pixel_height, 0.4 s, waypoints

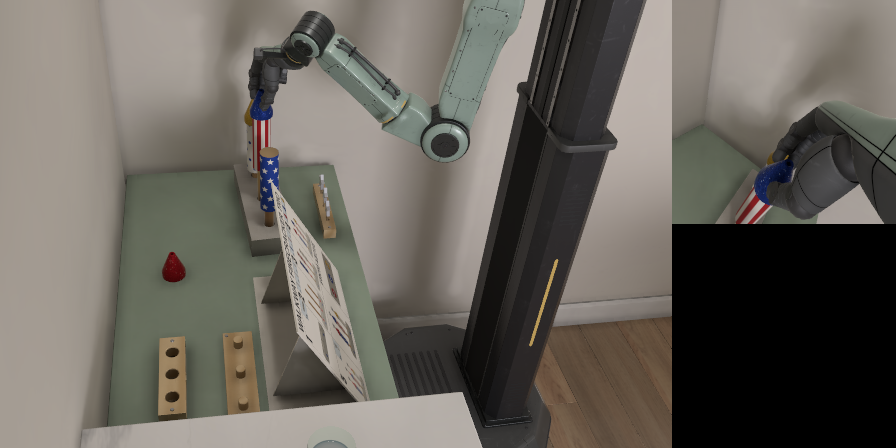R -120 866 1517, -21 98 1, -33 -9 94, 26, tips 20 35 148, 31 78 150, 8 81 150, -13 52 67. Base. Camera 1195, 3 63 78, 100 -5 0

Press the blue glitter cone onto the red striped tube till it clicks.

R261103314500500500485t501509498i499496499m500495498r500499500 B500500500
